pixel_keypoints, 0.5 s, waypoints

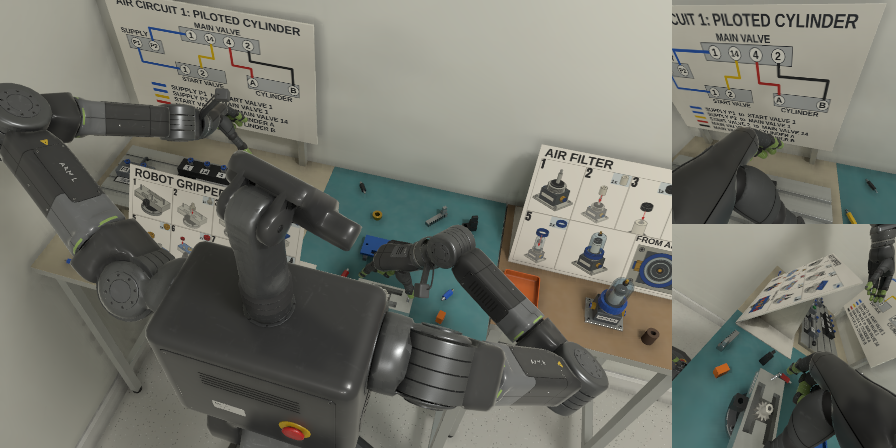R 111 132 1251, -4 60 80, -90 -36 23, 71, tips 15 -12 123, 16 106 124, 6 42 78, -9 40 66, -21 39 59. L -213 -204 1318, 57 42 71, 22 75 -62, 96, tips 15 12 123, 21 -106 124, 4 -106 125, -13 -107 122, -28 -104 102. Base. Camera 1159, 0 -64 -77

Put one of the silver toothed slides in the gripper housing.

R560527499567585498540564498t500516501i499481502m500501497r500500500l501500500 L370324500411393500405344500 B500500500
